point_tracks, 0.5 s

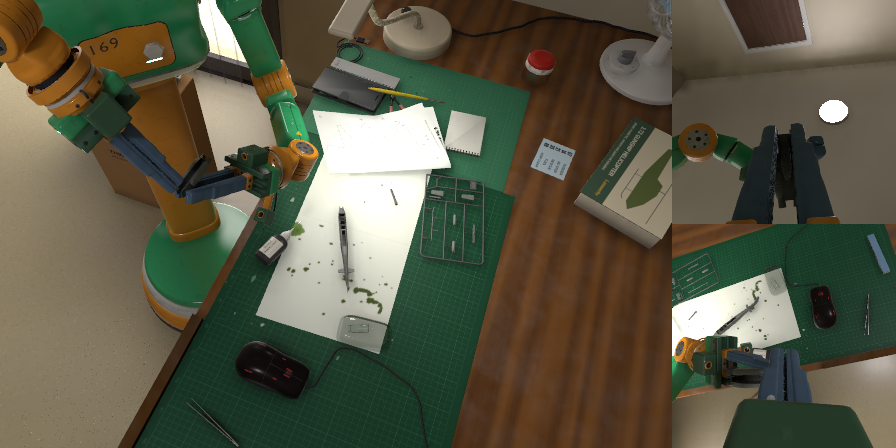R -199 -53 655, 45 56 69, -60 76 -23, 1. L -197 -42 740, -60 28 -75, 78 40 -47, 12. Camera 898, 2 -52 -85
0: (91.9, 106.7, 0.572)
1: (173.9, 171.7, 0.658)
2: (162.2, 184.7, 0.653)
10: (251.7, 173.0, 0.830)
11: (196.2, 196.1, 0.732)
12: (180.6, 187.3, 0.747)

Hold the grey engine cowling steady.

0: (89.5, 106.8, 0.571)
1: (173.0, 170.8, 0.657)
2: (159.1, 186.1, 0.651)
10: (256.5, 168.1, 0.816)
11: (206.6, 191.3, 0.714)
12: (190.7, 180.2, 0.724)
